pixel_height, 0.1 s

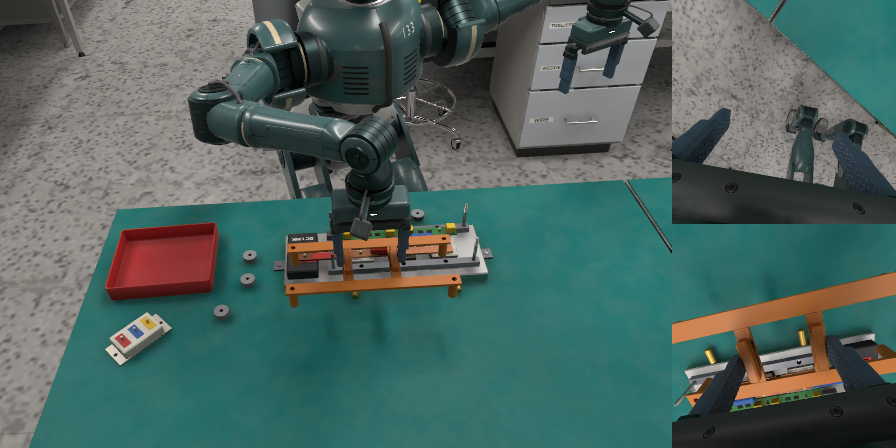R 27 648 645, 1 100 1, -100 1 -5, 86. L 479 583 1060, -1 100 0, -88 -1 -47, 110. Base. Camera 780, -3 67 74, 100 4 0

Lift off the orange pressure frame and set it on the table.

R357288102499500500489 L586078198
